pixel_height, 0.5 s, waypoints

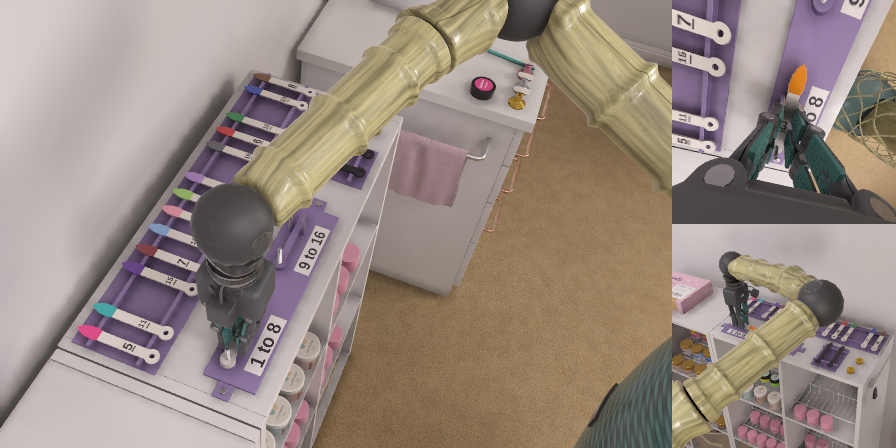R -55 826 445, 1 100 0, 94 -1 -35, 13. Camera 862, 7 79 60, 100 -9 0

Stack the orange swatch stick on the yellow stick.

R238329035500501501511
